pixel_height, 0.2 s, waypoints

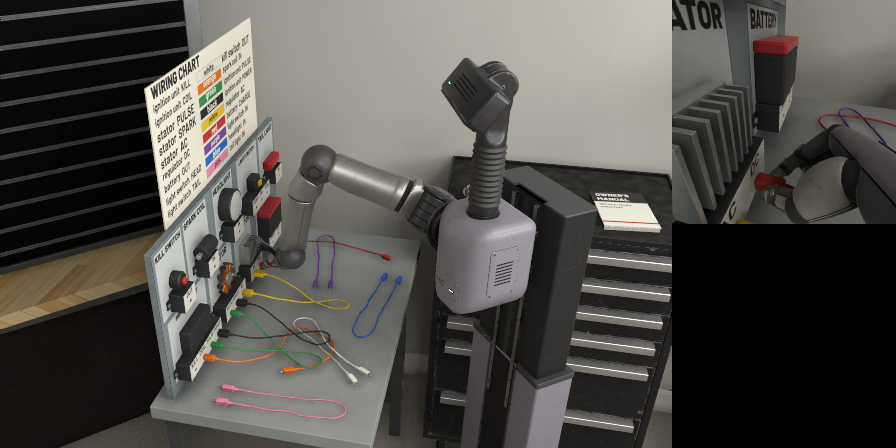R -204 1066 1668, -66 70 28, 39 0 92, 0, tips 11 31 103, 13 50 106, 6 37 53, -8 36 47. Base. Camera 1122, 0 49 87, 100 1 0

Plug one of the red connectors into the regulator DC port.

R262263057500499501500t506534480i508464477m500500500r500500500 B500500500
